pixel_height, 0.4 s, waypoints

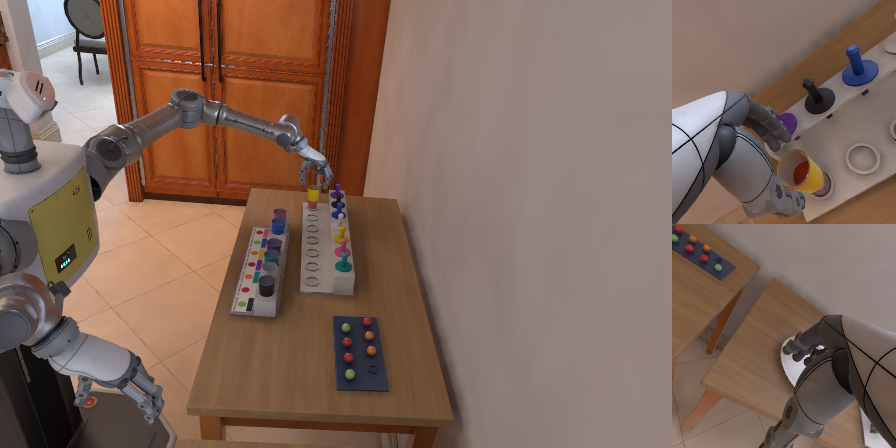R -291 682 516, 0 100 0, 100 0 -6, 104, tips 9 -10 133, 25 112 135, 7 113 135, -11 113 131. L -5 796 1588, 0 100 0, -100 0 -4, 58, tips 13 -14 134, 26 -89 136, 7 -87 136, -11 -43 71. Base. Camera 908, 5 52 85, 100 -10 0

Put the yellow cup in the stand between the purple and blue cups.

R118399226500500500500 L313188092500500500487t501494500i500508500m500508500r500500500 B500500500
